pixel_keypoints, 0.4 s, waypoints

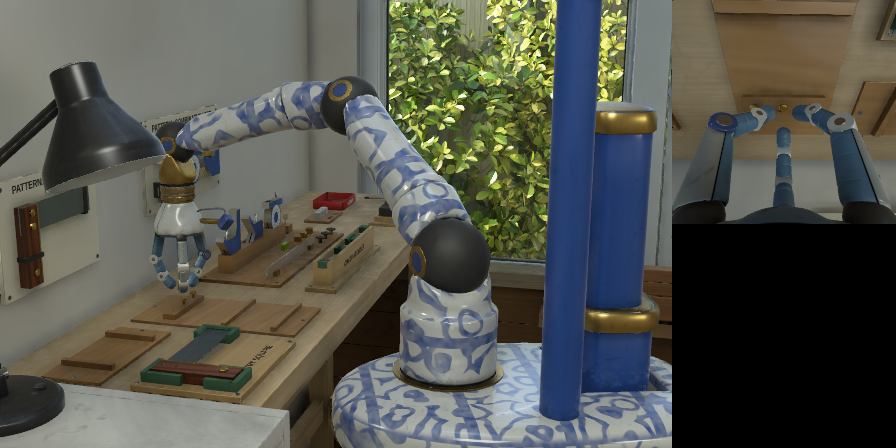R -277 104 1677, 1 98 22, -72 16 -68, 24, tips 0 -20 147, 17 10 147, -17 10 146. Camera 533, -1 -97 -22

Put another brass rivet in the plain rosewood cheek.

R344510503358602504336611502t500500501i500500500m500500500
